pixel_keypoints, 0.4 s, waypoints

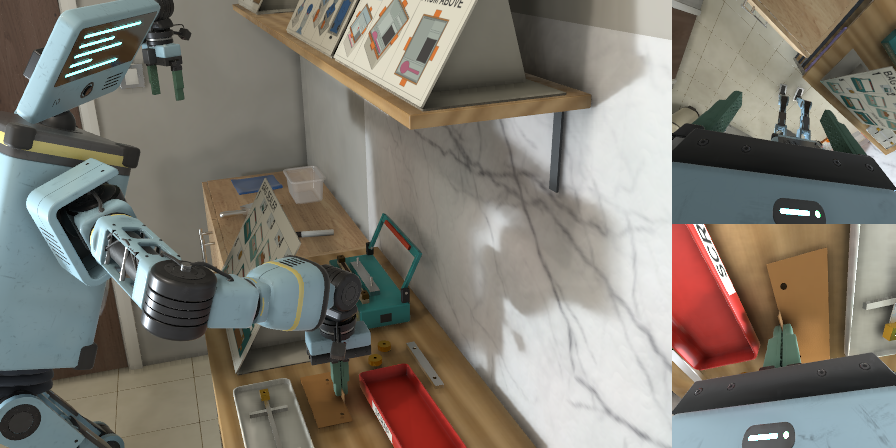R 9 303 1313, 5 92 38, -97 14 -21, 1. L -425 -331 1781, 5 92 38, 67 25 -70, 110. Base. Camera 799, -5 -92 -38

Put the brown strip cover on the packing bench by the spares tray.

R500662502508744501500746502 L325231500 B500500500
